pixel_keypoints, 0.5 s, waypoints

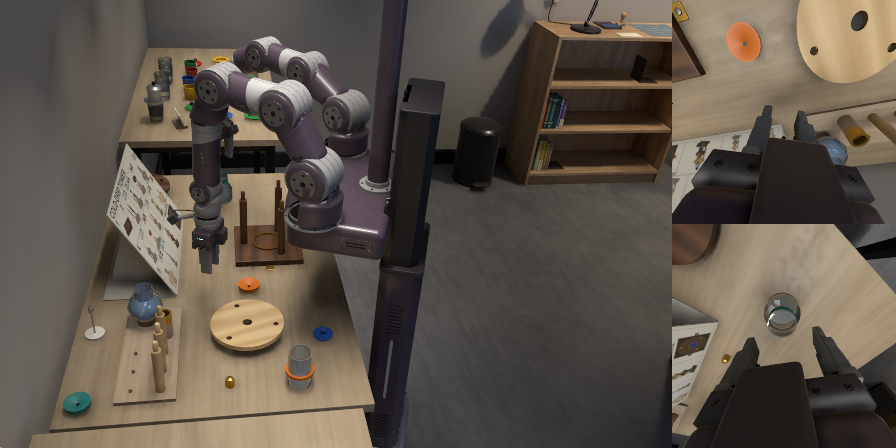R -387 -220 2137, -5 85 52, 59 -40 71, 78. L -327 104 1670, -6 85 53, -24 50 -83, 34. Base. Camera 1103, 6 -85 -52

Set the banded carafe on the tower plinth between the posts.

R382379516373435515394420515 L372500500 B500500500
